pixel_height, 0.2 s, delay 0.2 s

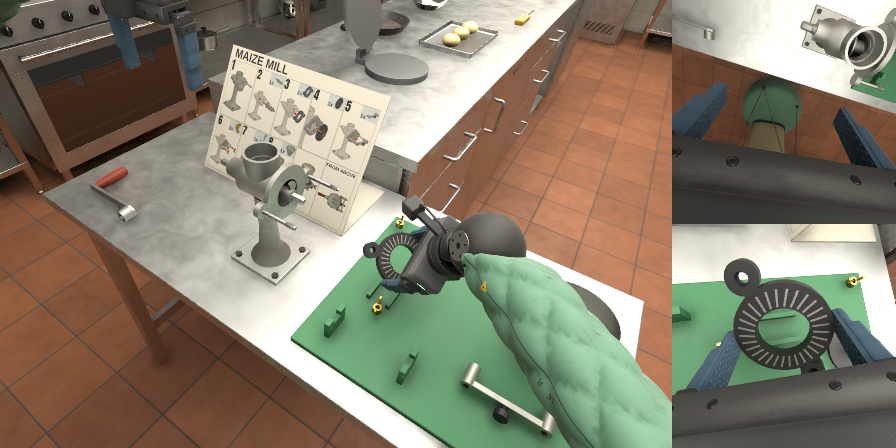R 138 513 461, -30 76 57, 52 -37 77, 92. L -234 242 562, 0 100 0, 87 0 -49, 110. Base. Camera 620, 3 69 73, 100 -4 0

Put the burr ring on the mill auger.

R388249128529480504490 L161068378 B500500500
